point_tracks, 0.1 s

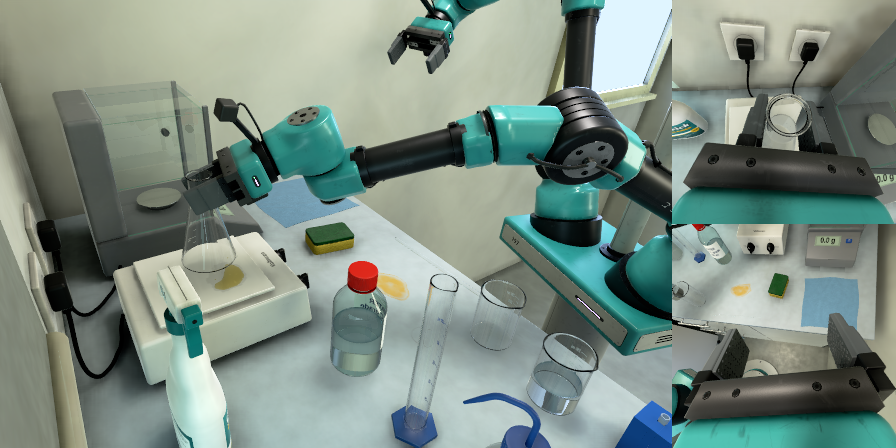R 173 -376 1009, -57 80 -19, -74 -40 55, 94. L -203 -45 642, -89 44 -9, -33 -50 80, 37. Camera 543, 4 -86 -51
0: (438.7, 21.2, 1.032)
1: (432.4, 63.4, 0.977)
2: (390.8, 53.7, 1.040)
10: (269.9, 157.0, 0.654)
11: (193.6, 184.0, 0.665)
12: (196.6, 201.3, 0.620)

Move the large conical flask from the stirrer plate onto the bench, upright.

10: (270.0, 156.9, 0.653)
11: (194.6, 189.1, 0.651)
12: (195.7, 195.4, 0.634)
